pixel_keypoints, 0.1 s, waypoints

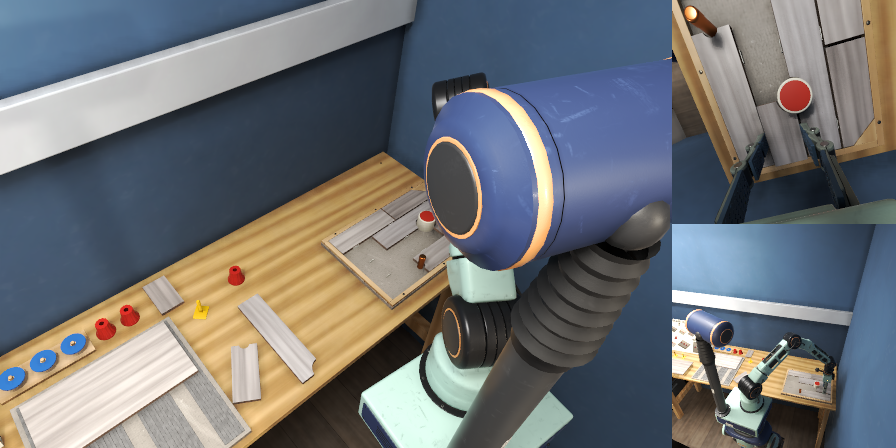R 313 -26 1334, -4 69 72, -65 -57 50, 56. Base. Camera 975, 4 -69 -72

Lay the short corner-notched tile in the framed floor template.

R622436500624498497599471503 B500500500
